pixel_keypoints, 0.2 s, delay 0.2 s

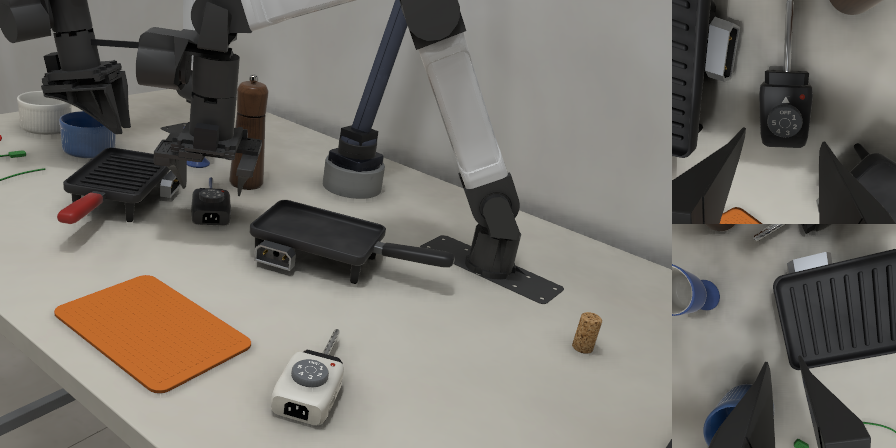R -331 -155 1110, 8 91 40, -12 41 -90, 30. L -174 -57 1016, -14 89 43, 99 13 5, 75. Camera 458, 12 -90 -42

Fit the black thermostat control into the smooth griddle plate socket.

R270232500 L378317499407444504339437490
